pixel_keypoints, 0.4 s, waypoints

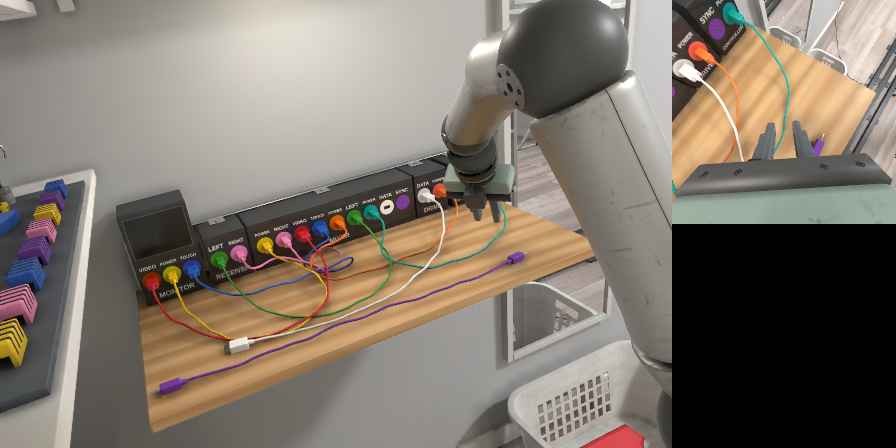R 284 -18 948, 36 57 74, 87 8 -49, 24. Base. Camera 482, -15 -90 -40

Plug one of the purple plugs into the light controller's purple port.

R648447473658506466680514454 B500500500
